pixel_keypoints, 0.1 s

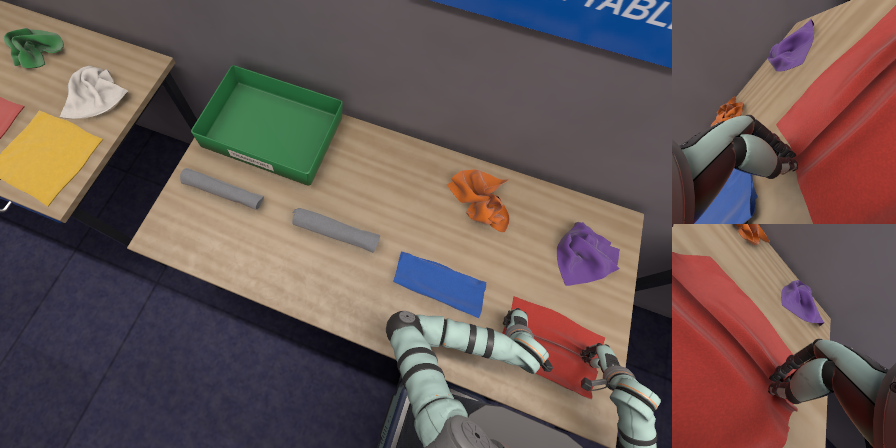R 702 371 1042, 0 35 94, 37 -87 32, 0, tips 14 33 105, 20 42 105, 3 38 105. L 499 287 1073, 0 35 94, -38 87 -32, 0, tips 12 -34 105, 16 -44 106, 4 -37 103. Base. Camera 1122, 0 -34 -94

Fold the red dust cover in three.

R781696488749704489750693489t501518492i496490496m502495497 L691640491670652491672643491t503482493i500515494m500502499 B500500500
